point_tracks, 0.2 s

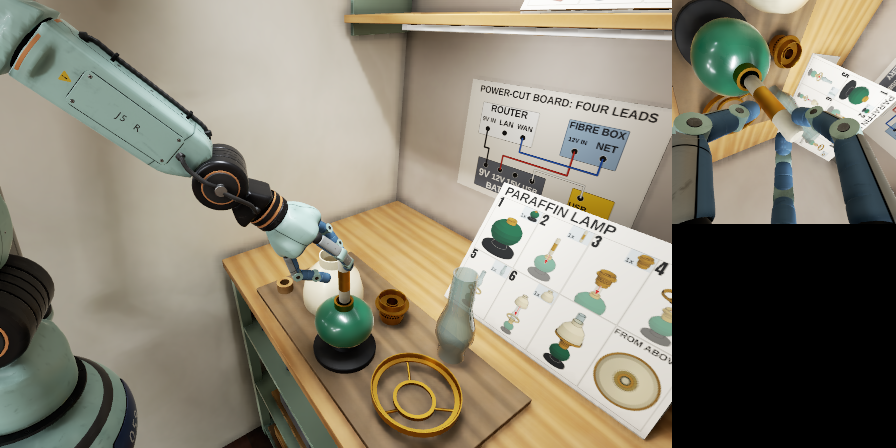R 5 66 648, 65 53 54, 69 -71 -14, 32, tips 0 -36 146, 16 8 148, -16 8 148. Camera 613, -2 -86 -50
0: (288.2, 225.0, 0.583)
1: (327.6, 271.2, 0.652)
2: (348.0, 250.6, 0.644)
3: (0.000, -0.036, 0.146)
4: (0.016, 0.008, 0.148)
5: (-0.016, 0.008, 0.148)

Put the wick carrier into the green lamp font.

0: (288.5, 227.0, 0.584)
1: (330.5, 269.8, 0.652)
2: (345.1, 255.2, 0.647)
4: (0.006, 0.006, 0.144)
5: (-0.005, 0.007, 0.144)
